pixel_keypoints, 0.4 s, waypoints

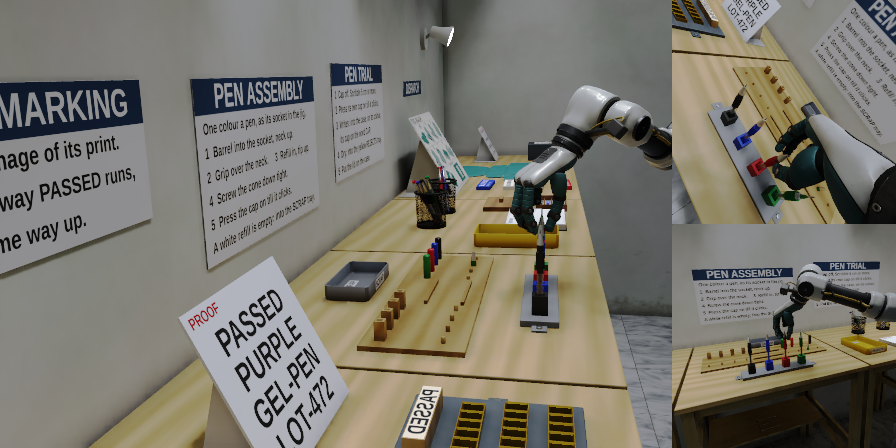R 361 2 1232, 5 98 21, -98 9 -20, 16, tips 15 32 124, 24 62 125, 6 62 125, -10 41 62, -21 39 56. Base. Camera 394, -5 -98 -20

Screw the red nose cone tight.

R703399500705498507700504492t500500500i500500499m500501500r500500503l501500503 B500500500
